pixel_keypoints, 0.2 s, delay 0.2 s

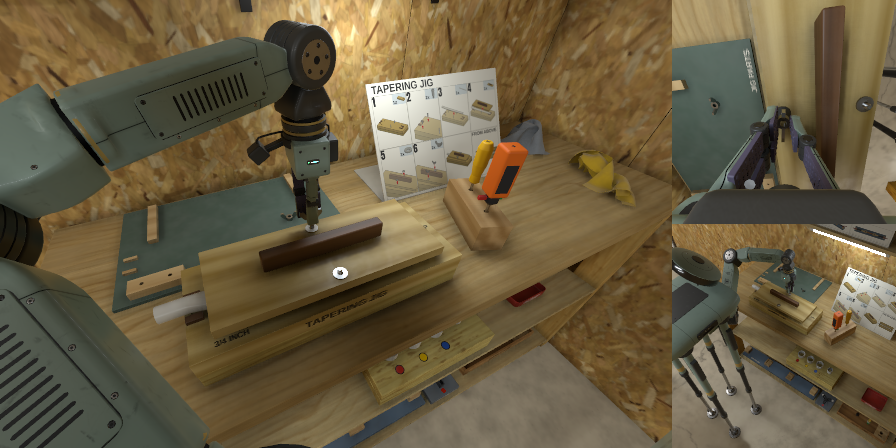R -46 -23 520, 0 75 66, 32 62 -72, 14. Base. Camera 476, 0 -75 -66

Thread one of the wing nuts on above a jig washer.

R470396516472481503476491524 B500500500
